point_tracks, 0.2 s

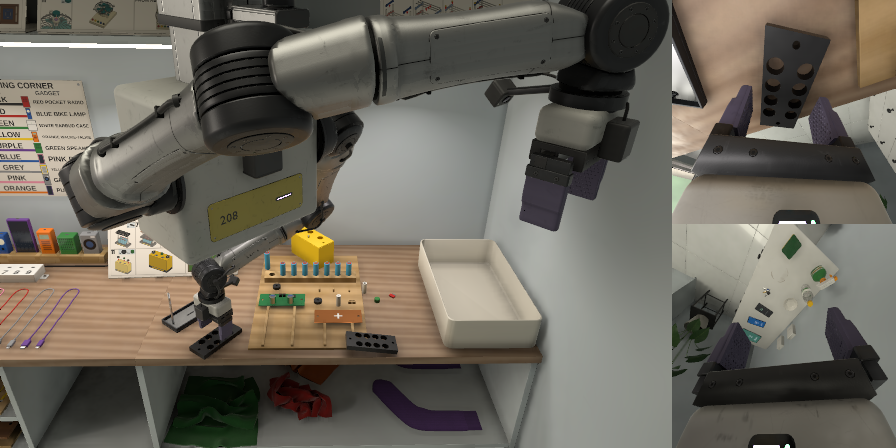R 241 -27 531, -2 88 47, 69 -33 64, 94. L -331 284 1364, -2 88 47, 81 29 -51, 71. Base. Camera 944, 2 -88 -47
0: (589.6, 84.0, 0.474)
1: (537.6, 214.6, 0.494)
2: (580.5, 183.0, 0.567)
10: (210.3, 290.6, 1.307)
11: (226.1, 332.9, 1.341)
12: (203.4, 319.8, 1.387)
base: (0.000, 0.000, 0.000)

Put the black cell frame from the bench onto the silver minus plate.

0: (589.5, 83.9, 0.475)
1: (537.6, 214.6, 0.494)
2: (580.4, 183.0, 0.567)
10: (209.6, 291.2, 1.304)
11: (225.5, 333.6, 1.338)
12: (202.7, 320.4, 1.384)
